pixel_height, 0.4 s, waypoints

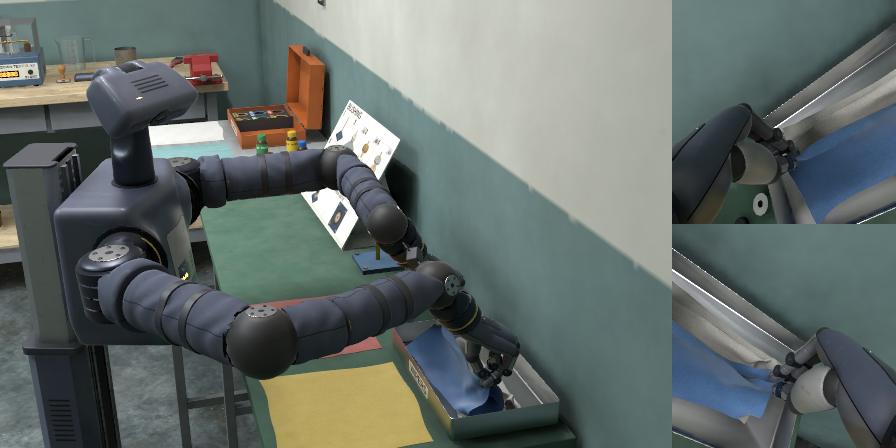R 232 769 1212, -2 100 3, 97 1 23, 0, tips 15 41 123, 25 49 125, 5 41 121, -10 43 56, -22 42 51. L 182 770 1421, 0 100 -4, -97 -1 -23, 0, tips 17 -42 125, 25 -51 126, 6 -46 123, -10 -43 56, -22 -42 51. Base. Camera 843, -1 37 93, 100 2 0

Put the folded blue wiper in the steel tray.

R497383061500500500500t507539476i491477488m498489492r500500500l501499501 L451324059500500500500t505456473i491523488m498516489r500500500l500500500 B500500500
